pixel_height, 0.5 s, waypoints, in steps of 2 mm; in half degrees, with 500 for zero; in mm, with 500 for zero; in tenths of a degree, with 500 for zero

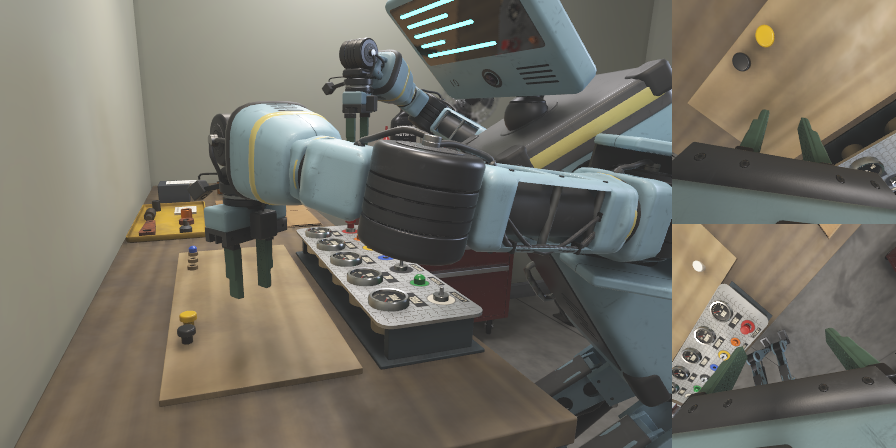R 53 75 1155, 0 100 0, 31 0 95, 110. L -124 243 633, 1 100 1, 63 -1 77, 42. Base. Camera 1152, 0 24 97, 100 0 0

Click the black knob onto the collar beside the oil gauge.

R357143538500500500500 L182308440500501502500 B500500500
